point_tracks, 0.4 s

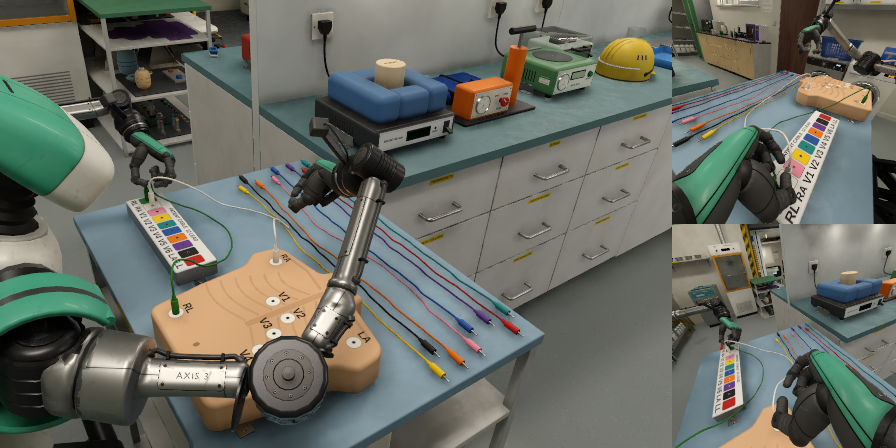R -80 -39 977, -72 56 42, 8 -53 84, 5, tips 18 33 107, 18 62 108, 7 43 74, -10 40 66, -21 39 59. L -411 -76 1223, -9 98 -17, -100 -8 5, 5, tips 18 -33 106, 18 -61 108, 7 -43 74, -10 -40 66, -21 -39 59. Base. Camera 1523, 5 -84 -53
0: (338.6, 160.3, 0.927)
1: (288.6, 204.7, 0.966)
2: (290.7, 197.8, 0.987)
3: (0.018, 0.033, 0.107)
4: (0.018, 0.062, 0.108)
5: (0.007, 0.043, 0.074)
6: (-0.010, 0.040, 0.066)
7: (-0.021, 0.039, 0.059)
10: (157.1, 136.9, 1.244)
11: (144.0, 188.2, 1.224)
12: (154.9, 189.1, 1.223)
13: (0.018, -0.033, 0.106)
14: (0.018, -0.061, 0.108)
15: (0.007, -0.043, 0.074)
16: (-0.010, -0.040, 0.066)
17: (-0.021, -0.039, 0.059)
base: (0.000, 0.000, 0.000)

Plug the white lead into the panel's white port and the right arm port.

0: (338.7, 160.3, 0.927)
1: (288.7, 204.8, 0.967)
2: (290.8, 197.7, 0.988)
5: (0.006, 0.043, 0.073)
7: (-0.021, 0.040, 0.059)
10: (157.3, 137.2, 1.245)
11: (145.2, 188.5, 1.224)
12: (154.1, 189.2, 1.223)
13: (0.018, -0.038, 0.105)
14: (0.019, -0.056, 0.106)
15: (0.007, -0.043, 0.073)
